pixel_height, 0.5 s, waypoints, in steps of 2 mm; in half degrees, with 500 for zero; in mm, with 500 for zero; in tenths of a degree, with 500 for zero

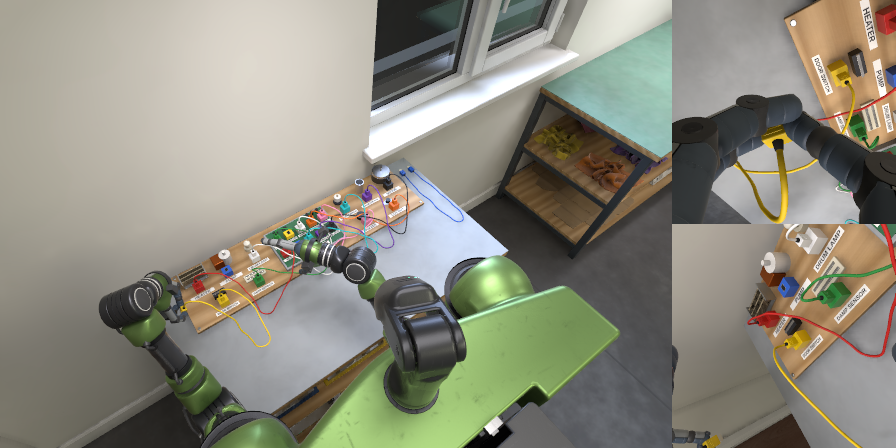R -156 969 633, -69 63 36, 64 76 -11, 126, tips 0 -75 146, 12 74 146, -12 74 146. L -414 961 473, 9 99 14, -6 -13 99, 0, tips 0 8 144, 12 1 143, -12 -17 147. Base. Camera 1995, -1 79 61, 100 2 0

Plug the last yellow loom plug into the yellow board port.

R284254513500500500500t500500500i500500500m500500500 L178307517500500500500t500489494i500503498m500521491 B500497500
